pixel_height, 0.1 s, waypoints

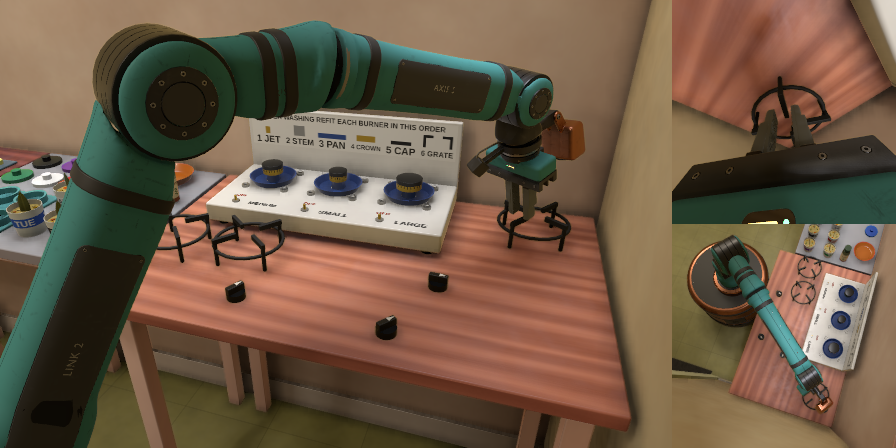R 327 445 856, 21 97 15, -58 0 81, 21. Camera 522, -1 48 88, 100 2 0

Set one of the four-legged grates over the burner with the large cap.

R520216059500502500500
